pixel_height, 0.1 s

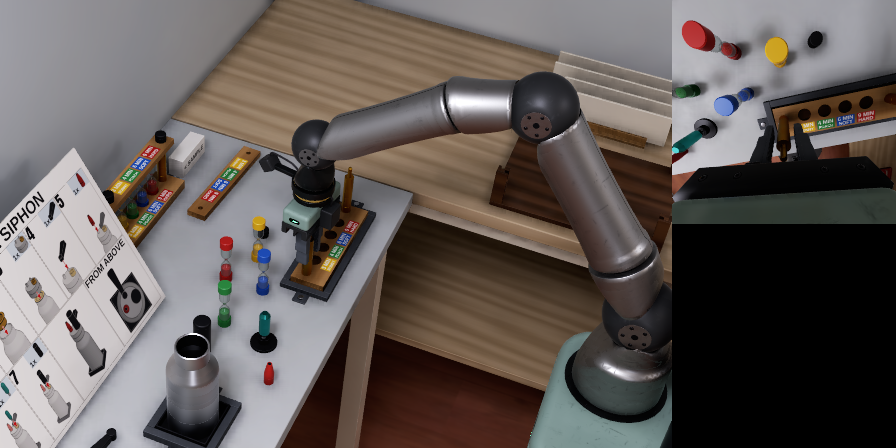R 50 1280 1363, 0 100 0, 48 0 88, 27. Camera 1354, 5 67 74, 100 -8 0

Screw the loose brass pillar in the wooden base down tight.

R307249074500447500500
